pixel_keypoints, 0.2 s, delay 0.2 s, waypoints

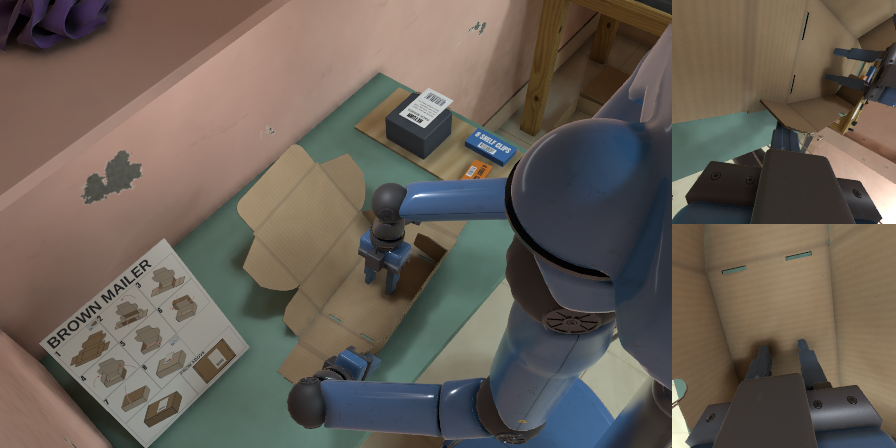R 94 122 1353, -4 72 69, -81 -42 40, 40. L 67 263 1219, 48 -10 87, 33 -90 -29, 0. Base. Camera 1195, -10 -58 -81

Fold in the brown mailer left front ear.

R549532508557601506532580508 L504675547535645544531657544 B500500500
